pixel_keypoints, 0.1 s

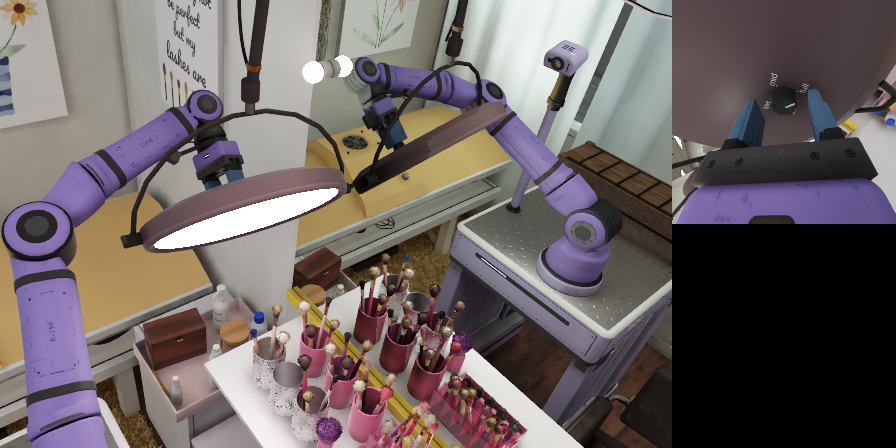R -228 -63 1189, 32 94 -9, -76 31 57, 56. Camera 2050, 12 -78 -62

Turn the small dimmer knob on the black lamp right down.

R376381500401451493386467506
